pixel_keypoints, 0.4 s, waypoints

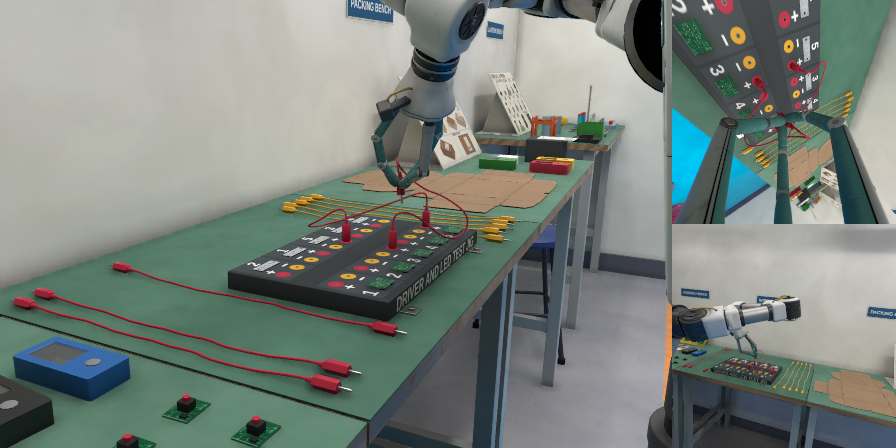R 103 -66 974, -12 67 73, -20 -74 64, 2, tips 0 -4 197, 9 3 198, -9 3 198. Base. Camera 1102, 1 -97 -25

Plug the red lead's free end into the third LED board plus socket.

R541403517526474534524460527t500503499i487497495m514497495 B500500500
